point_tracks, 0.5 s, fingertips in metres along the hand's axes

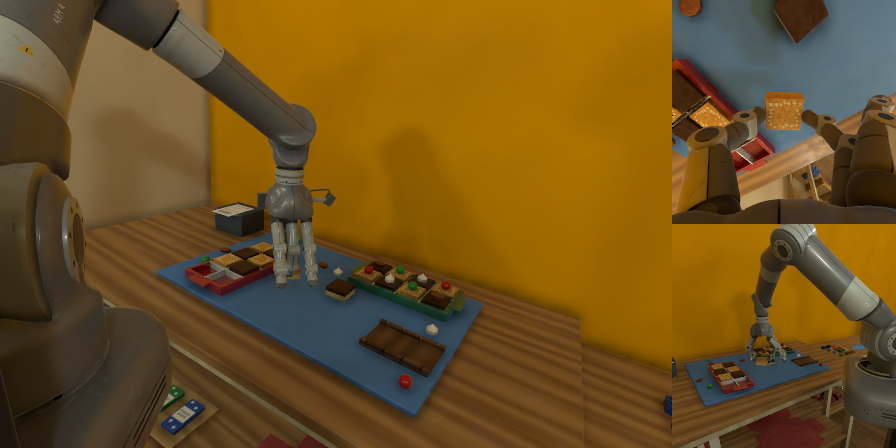R -109 80 801, -7 95 29, 30 30 -90, 48, tips 0 -37 176, 30 113 167, 0 35 178, -30 112 167. Base. Camera 437, 9 -94 -32
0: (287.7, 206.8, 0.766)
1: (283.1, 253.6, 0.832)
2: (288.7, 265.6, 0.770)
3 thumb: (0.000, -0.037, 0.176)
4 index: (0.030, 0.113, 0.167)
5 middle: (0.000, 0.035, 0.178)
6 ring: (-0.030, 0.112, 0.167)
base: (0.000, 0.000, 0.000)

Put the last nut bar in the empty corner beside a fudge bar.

0: (238.4, 202.1, 0.777)
1: (232.9, 250.6, 0.829)
2: (245.9, 257.8, 0.795)
3 thumb: (0.000, -0.035, 0.175)
4 index: (0.030, 0.118, 0.163)
5 middle: (0.000, 0.029, 0.177)
